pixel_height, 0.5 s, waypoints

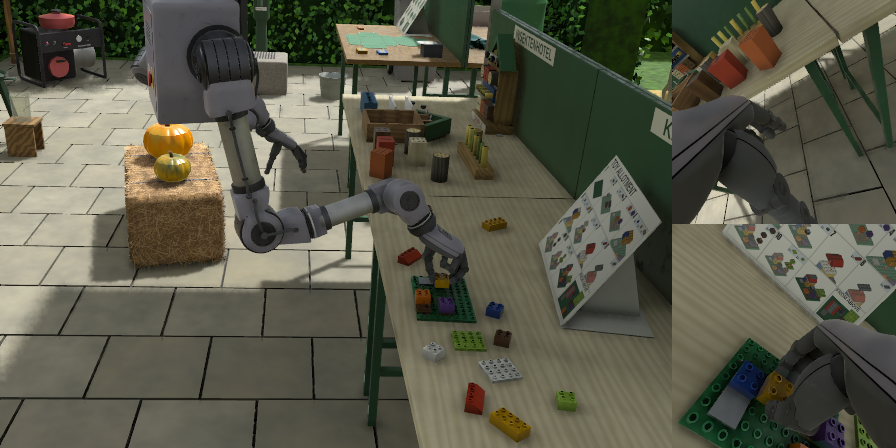R 274 776 1480, 0 100 1, 100 0 0, 25, tips 16 26 124, 22 66 125, 5 66 125, -12 43 56, -28 40 50. L -128 793 2205, 0 100 0, -95 0 -30, 96, tips 15 12 123, 26 -105 124, 5 -106 125, -16 -106 122, -40 -102 103. Base. Camera 819, 2 40 91, 100 -4 0

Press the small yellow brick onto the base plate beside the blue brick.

R441281030500500500485t505533487i499482494m500484493r500500500l500500500 L284169025 B500500500
